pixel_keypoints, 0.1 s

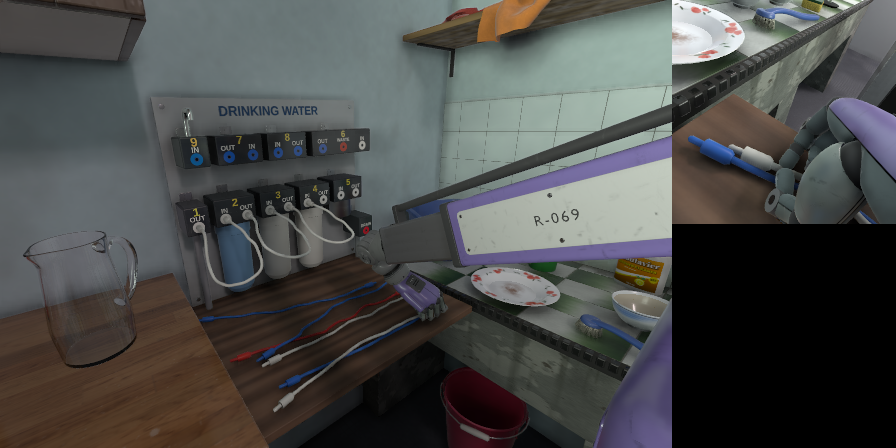R 237 224 794, 28 77 57, 75 20 -64, 0, tips 18 39 102, 19 54 104, 7 33 80, -8 30 72, -17 31 63. Base. Camera 462, -3 -95 -31

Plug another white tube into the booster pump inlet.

R587576502586623502596629496t503521487i506477477m500499496r500499496l501499497 B500500500
